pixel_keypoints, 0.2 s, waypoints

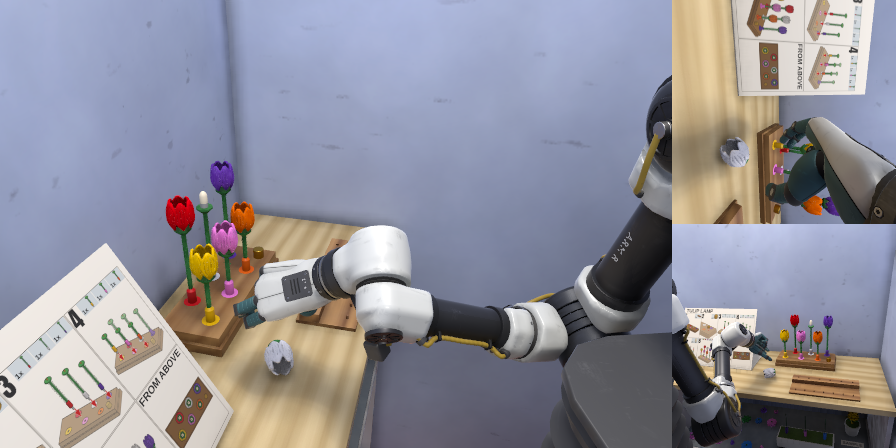R -89 133 764, -23 32 92, -95 12 -28, 63, tips 15 8 124, 24 86 125, 6 86 126, -10 40 66, -22 39 60. Base. Camera 597, 3 -88 -48

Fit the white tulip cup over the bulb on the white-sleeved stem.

R450615526468642517412657516t500500500i500501500m500500500r500500500l500500500
